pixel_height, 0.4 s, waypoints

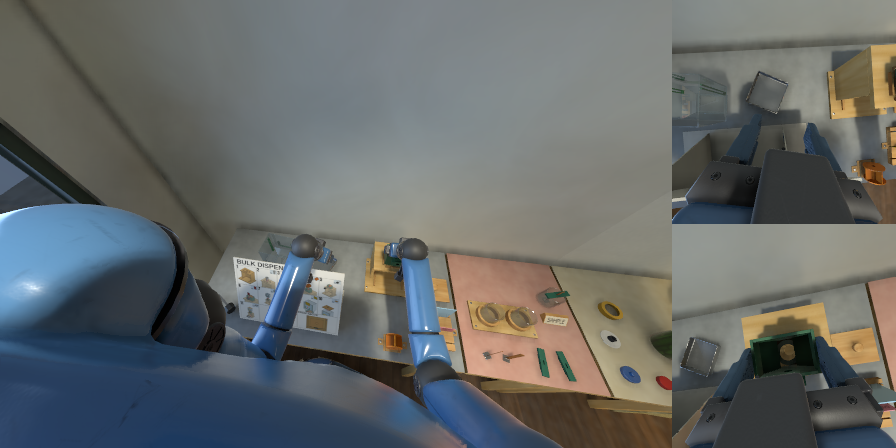R 243 759 445, 7 86 50, 99 0 -15, 85. L -51 750 422, 16 91 39, 92 0 -39, 62. Base. Camera 1003, 0 79 61, 100 0 0

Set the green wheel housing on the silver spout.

R397252234500500500492 L321255253 B500500500
